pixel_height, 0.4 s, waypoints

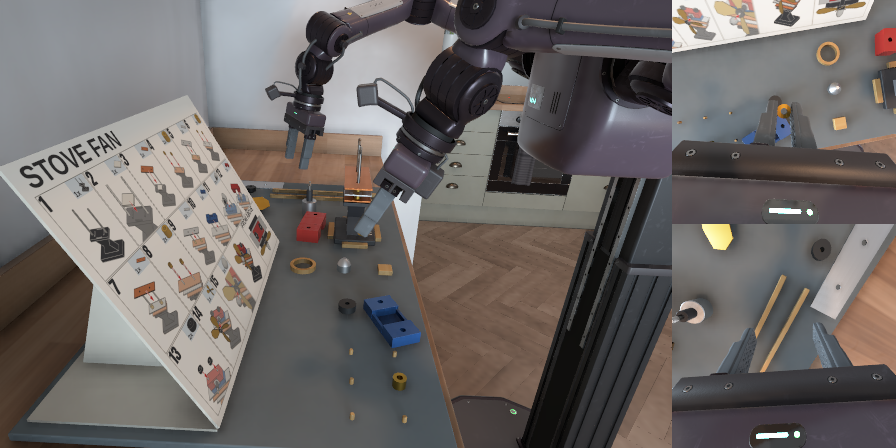R -80 276 996, -17 98 0, -52 -9 85, 63. L 52 230 529, -44 89 12, 28 0 96, 14. Base. Camera 381, 2 40 91, 100 -5 0

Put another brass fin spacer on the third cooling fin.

R271165066488555511500 L368166194500500500486 B500500500
